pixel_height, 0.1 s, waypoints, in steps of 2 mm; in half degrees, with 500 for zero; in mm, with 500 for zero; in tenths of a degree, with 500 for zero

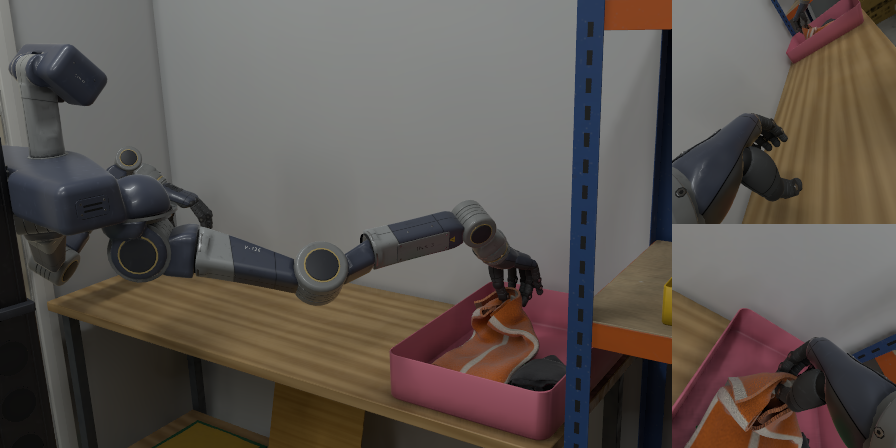R 317 608 1514, 9 99 8, 73 -12 68, 4, tips 14 38 123, 22 56 125, 4 57 125, -12 53 122, -28 88 110. L -394 564 1945, 17 98 -3, -97 18 14, 58, tips 15 -10 125, 21 -84 125, 4 -84 125, -13 -84 122, -27 -86 109. Base. Camera 1522, -1 28 96, 100 5 0

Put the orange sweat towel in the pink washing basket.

R513315435500500500497t504520491i498487494m500493497r500500499l500501500 L189233479500500500501t500501500i500499500m500499500r500501500l500500500 B500500500
